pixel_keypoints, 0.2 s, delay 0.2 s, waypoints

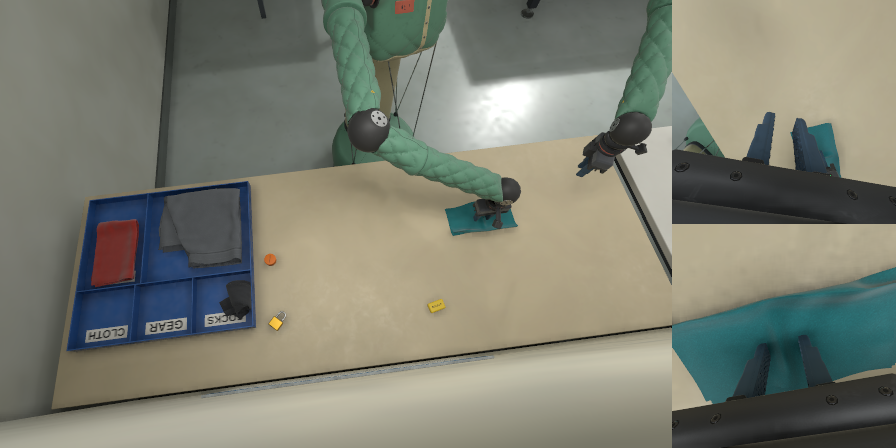R 545 -26 1317, 2 38 93, -99 12 -2, 34. L 800 -177 1146, 2 38 93, -39 86 -34, 22. Base. Camera 1237, -2 -37 -93

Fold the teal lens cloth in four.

R656469502649488501638490502 L769386500 B500500500
